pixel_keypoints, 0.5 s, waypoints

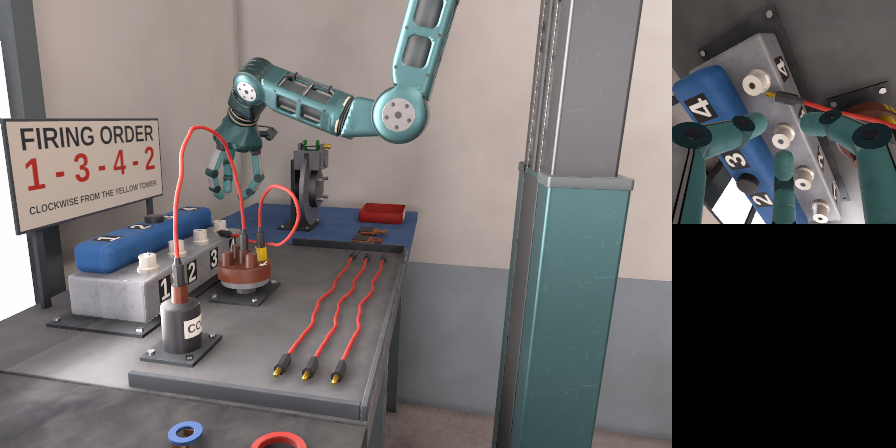R -217 -68 975, -22 92 33, 38 39 -84, 34, tips 0 -25 152, 22 12 152, -22 13 152. Base. Camera 1130, 2 -98 -22

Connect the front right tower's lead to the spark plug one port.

R422396471396461478410481503t500500500i500500500m500500500 B500500500
